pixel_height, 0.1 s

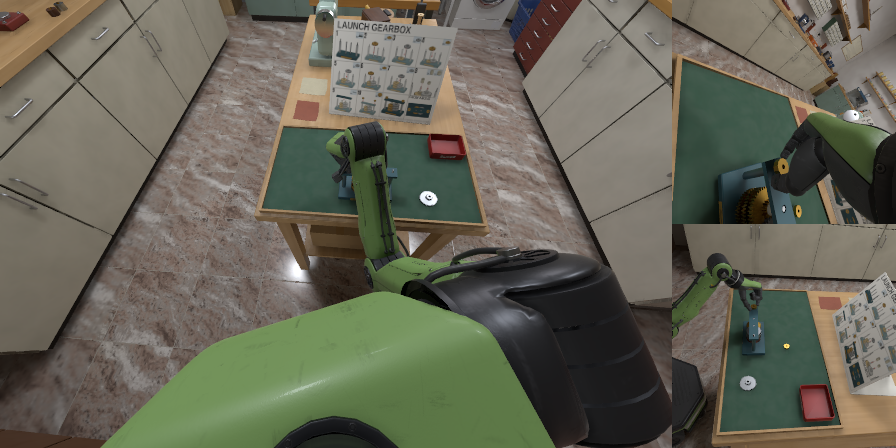R 25 510 450, 23 95 19, -62 0 78, 14, tips 15 27 125, 16 68 125, 6 44 66, -10 42 58. Base. Camera 639, 0 89 45, 100 0 0

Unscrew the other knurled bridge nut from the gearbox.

R344164129489546531505t500496500i499502500m500500506r500499505 B500500500
